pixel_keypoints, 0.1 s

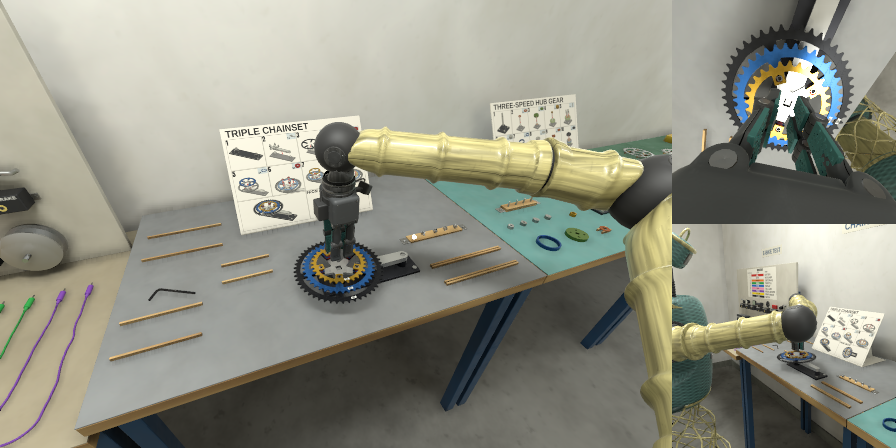R 6 51 652, 1 80 60, 39 55 -74, 21. Base. Camera 1383, 0 -81 -59

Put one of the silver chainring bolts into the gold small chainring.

R525454551518513543527527548 B500500500
